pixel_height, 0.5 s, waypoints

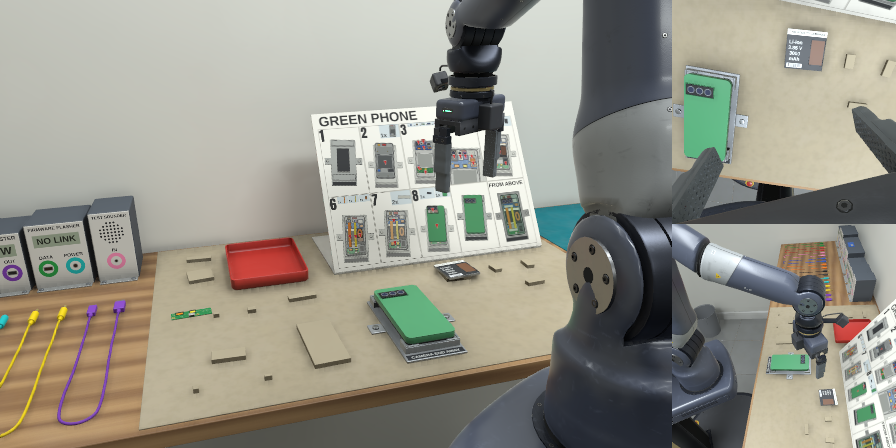R 197 229 836, 0 100 0, 75 0 66, 110. Base. Camera 427, -1 34 94, 100 3 0

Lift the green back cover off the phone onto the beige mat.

R426246114500539500474 B500500500
